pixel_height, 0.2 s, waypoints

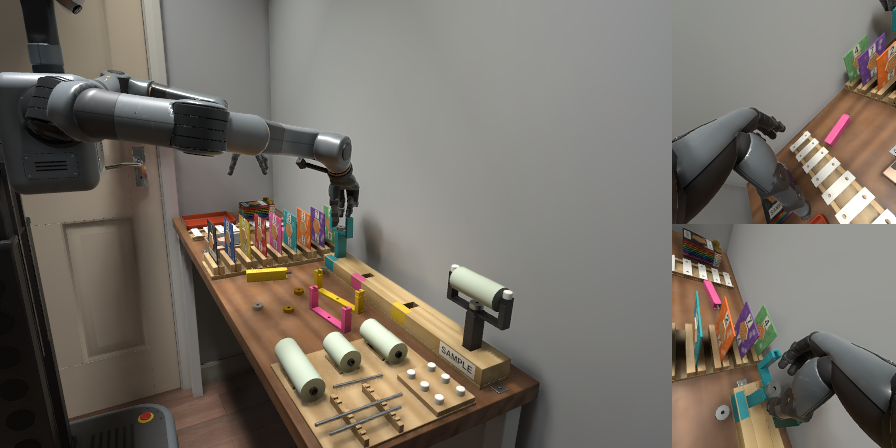R 17 320 1136, -1 100 0, 35 0 94, 46, tips 17 16 124, 26 78 125, 6 78 124, -13 40 66. L -305 268 1506, 0 100 0, -95 0 -31, 96, tips 17 13 122, 29 -106 123, 6 -107 125, -18 -107 121. Base. Camera 476, 0 29 96, 100 -2 0

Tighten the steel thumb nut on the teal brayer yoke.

R339217148500500500492t500505500i500495500m500495500r500500499 L247170208 B500500500
